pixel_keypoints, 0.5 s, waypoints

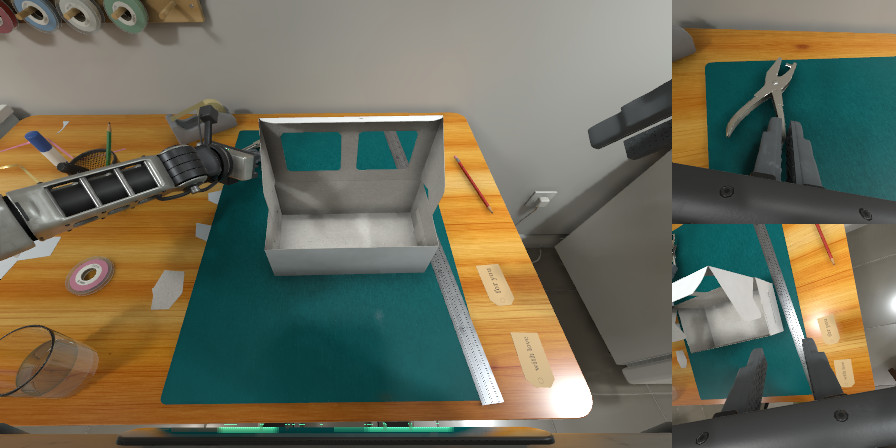R 264 -78 261, -27 27 92, 96 16 23, 36. L -182 -156 650, 32 -32 89, 93 31 -22, 7. Base. Head 0 54. Camera 1215, 0 -58 -81

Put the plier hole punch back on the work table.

R929184499 L281304118364321182355315185 B500500500
